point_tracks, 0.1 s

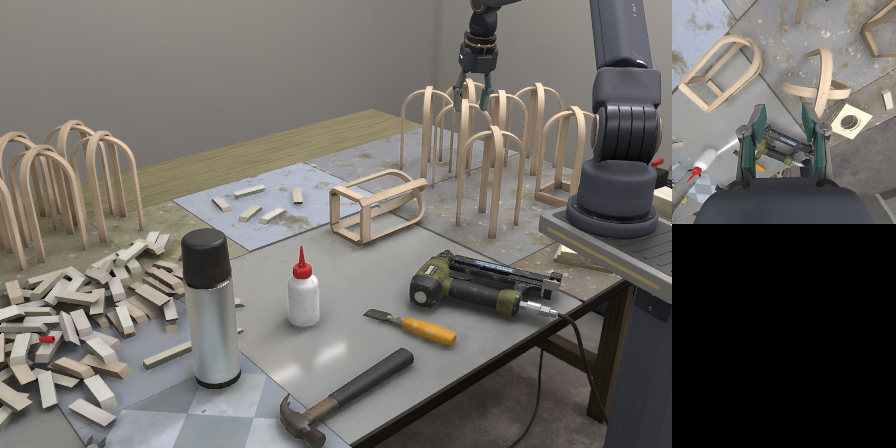R 298 -266 1531, -3 81 58, 100 -3 9, 46. Camera 736, -1 -90 -44
0: (477.9, 50.5, 1.461)
1: (455.2, 102.7, 1.528)
2: (484.4, 102.4, 1.534)

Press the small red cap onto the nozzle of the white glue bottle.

0: (491.6, 54.5, 1.488)
1: (470.0, 105.8, 1.556)
2: (499.3, 105.5, 1.558)
